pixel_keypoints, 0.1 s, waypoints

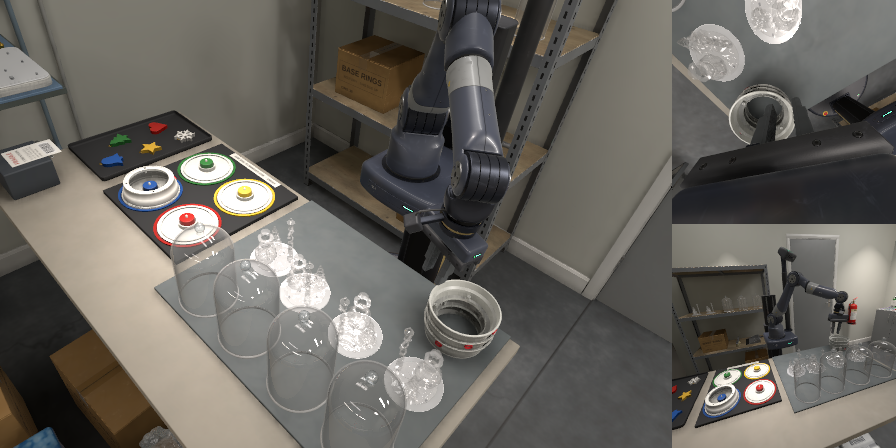R 180 85 847, -14 69 71, -50 -67 54, 25. Base. Camera 763, 8 -75 -65

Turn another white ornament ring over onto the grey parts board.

R670543475651621478632594475 B500500500
